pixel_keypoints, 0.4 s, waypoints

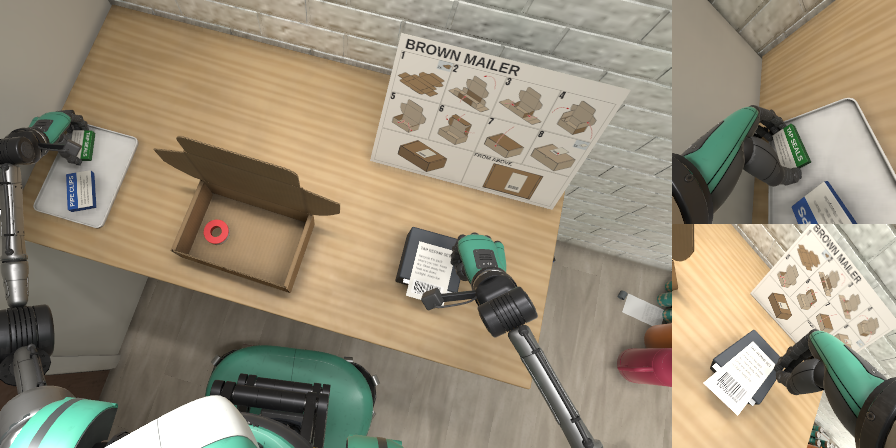R 229 74 892, 0 26 97, 2 -97 26, 0, tips 14 42 123, 22 51 126, 4 49 125, -13 50 122, -27 53 109. L -583 -181 1084, -1 26 97, 1 97 -26, 65, tips 15 -7 125, 21 -87 125, 4 -88 125, -12 -82 122, -28 -90 109. Base. Camera 1874, 0 -25 -97

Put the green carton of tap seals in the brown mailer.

R639538500t501502500i500498499m500500500r500501500 L206333470236394475241351471t500487500i500511500m500506500r500502500l500500500 B500500500
